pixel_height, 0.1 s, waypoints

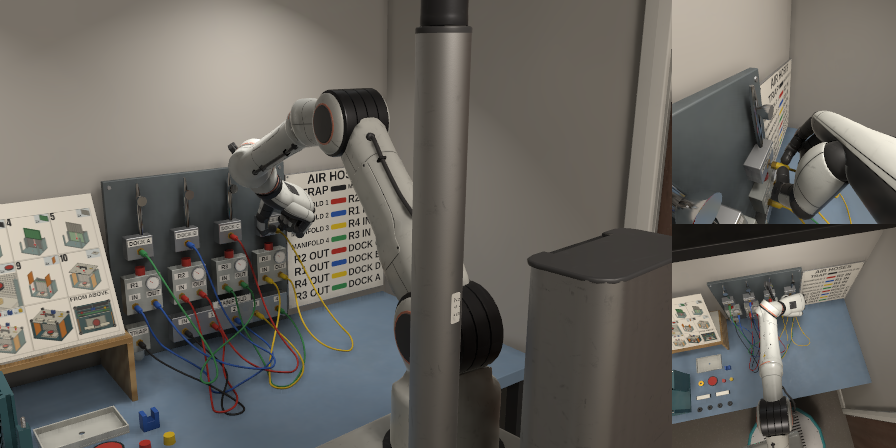R -149 433 1613, -29 84 45, 84 0 54, 0, tips 25 52 155, 26 79 157, 9 64 89, -14 61 80, -32 60 73. Base. Camera 689, 0 25 97, 100 1 0

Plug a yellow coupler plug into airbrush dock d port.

R275231259500499500500t504520490i504481489m500500499r499500500l500500500 B500501500
